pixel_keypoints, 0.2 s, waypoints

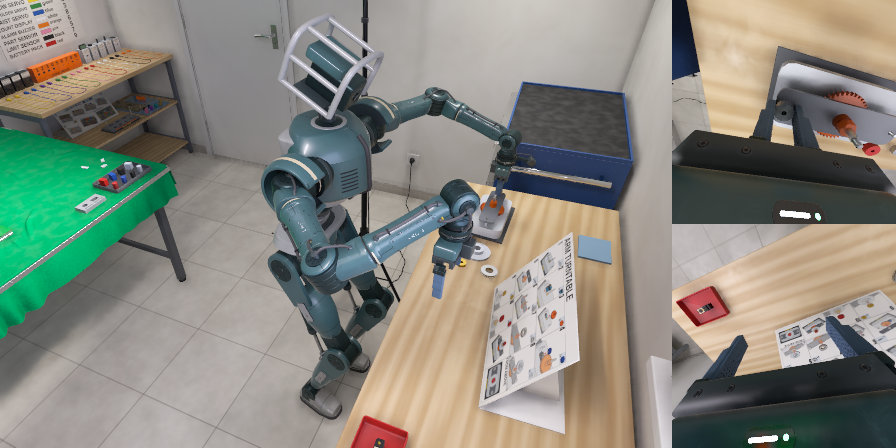R 248 115 1012, 3 79 61, 51 -54 67, 110. L 604 -124 1678, 3 78 62, -45 57 -69, 24. Base. Camera 1037, -3 -79 -61

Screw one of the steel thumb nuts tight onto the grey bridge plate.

R616513500 L667407500660454496662442504 B500500500
